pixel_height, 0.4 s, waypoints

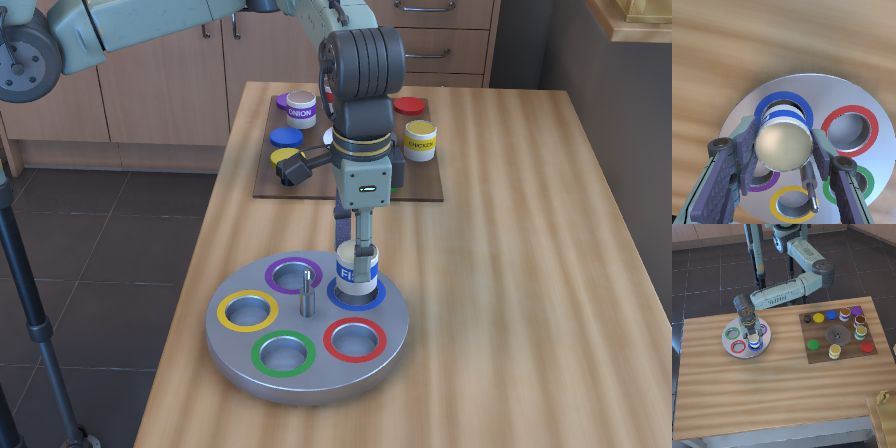R 32 572 719, 0 100 0, 15 0 -99, 49. Camera 659, 1 59 81, 100 -1 0

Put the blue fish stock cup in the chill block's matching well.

R356261072500500500497
